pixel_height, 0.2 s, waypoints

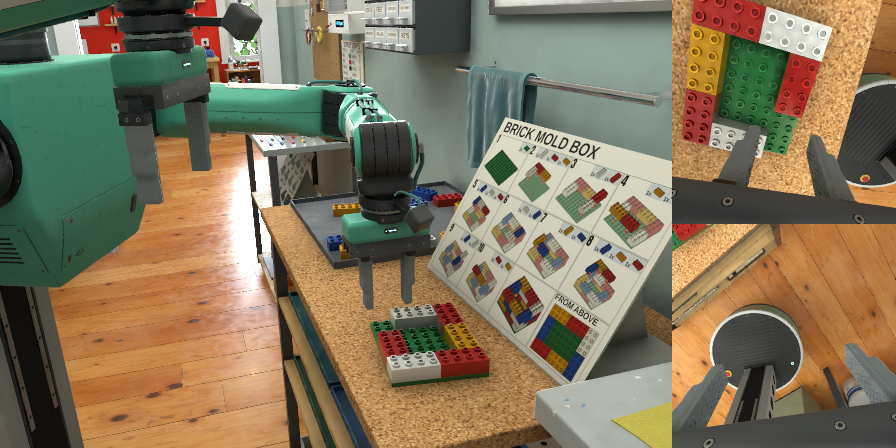R -167 145 584, 0 100 0, -18 0 -98, 110. L 54 375 750, 0 100 1, -98 1 -22, 44. Base. Camera 451, -2 33 94, 100 5 0

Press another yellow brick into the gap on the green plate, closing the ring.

R177173306500500500500 L382278079500487501500
